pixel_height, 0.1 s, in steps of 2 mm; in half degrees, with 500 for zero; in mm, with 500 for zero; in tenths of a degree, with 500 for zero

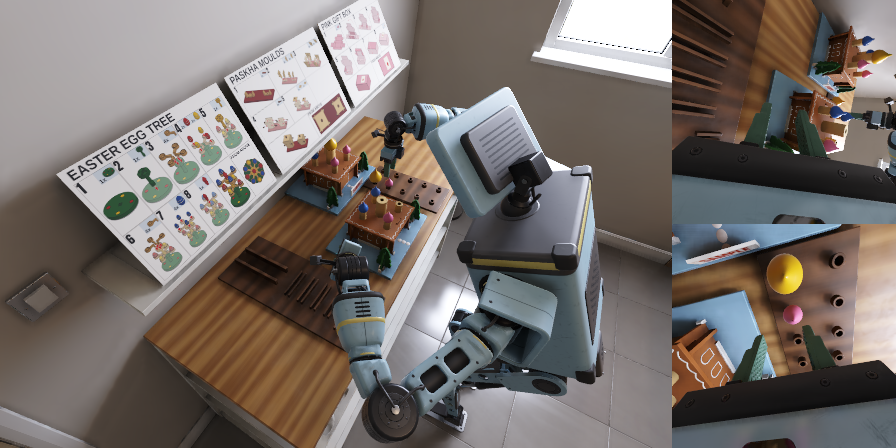R 203 899 1117, 0 100 -1, 51 0 86, 48. L 1 836 644, -14 66 74, 37 -66 65, 33. Base. Camera 1858, -1 74 68, 100 1 0

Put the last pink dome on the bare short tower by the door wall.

R389172465500500500500 L339254511
